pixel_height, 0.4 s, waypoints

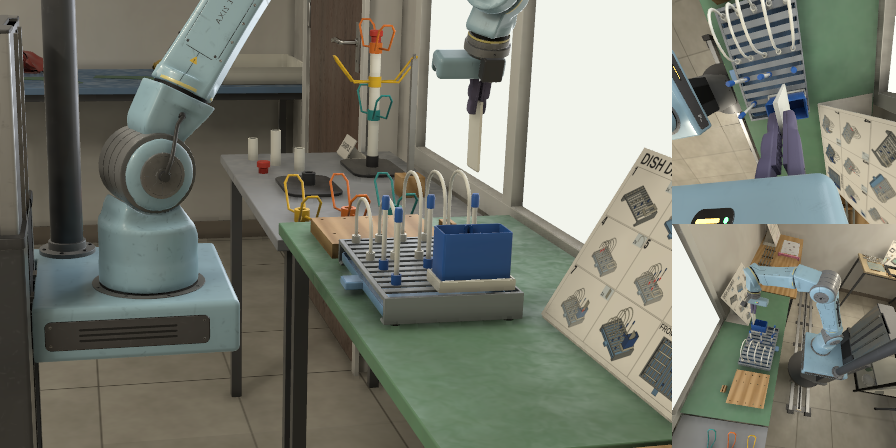R 225 248 1726, -6 95 30, 98 0 21, 3. Base. Camera 538, 1 25 97, 100 -2 0

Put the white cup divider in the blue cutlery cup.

R479143240500498498497 B500500500
